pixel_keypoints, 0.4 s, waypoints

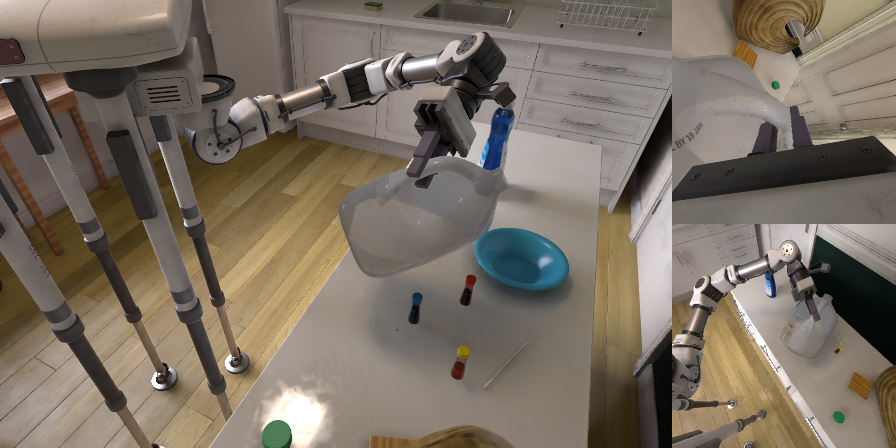R 124 -73 629, -47 85 -24, -54 -49 -68, 18. Camera 623, -1 -77 -63

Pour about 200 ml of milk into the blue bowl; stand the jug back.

R640348574608435554607423571
